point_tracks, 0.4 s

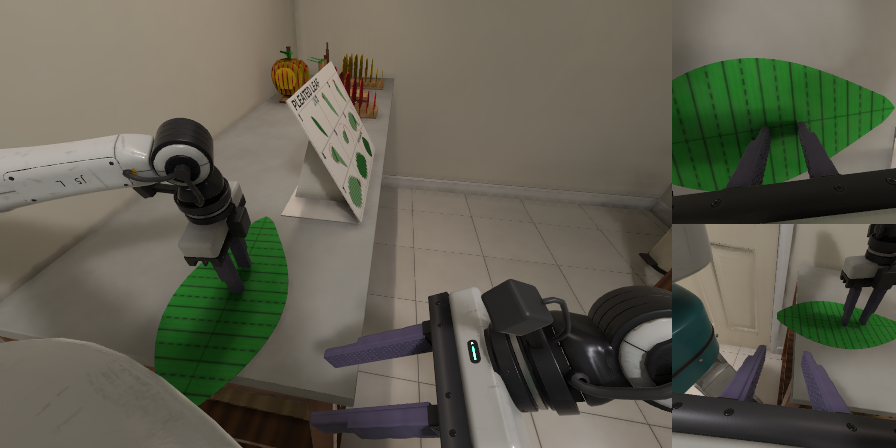R -3 170 307, -81 36 46, 17 -61 78, 53. L -174 90 534, 1 67 74, 5 -74 67, 41. Base. Head 36 38. Camera 416, 0 -79 -61
0: (445.4, 371.1, 0.251)
1: (325.4, 426.3, 0.278)
2: (338.1, 352.7, 0.335)
10: (219.1, 229.4, 0.445)
11: (243.3, 258.8, 0.554)
12: (234.2, 287.8, 0.513)
base: (0.000, 0.000, 0.000)
head: (0.620, 0.659)

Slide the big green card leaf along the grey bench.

0: (445.0, 370.9, 0.251)
1: (325.1, 426.1, 0.279)
2: (337.9, 352.6, 0.335)
10: (223.7, 225.1, 0.458)
11: (246.5, 254.8, 0.567)
12: (237.7, 283.0, 0.526)
base: (0.000, 0.000, -0.001)
head: (0.617, 0.659)
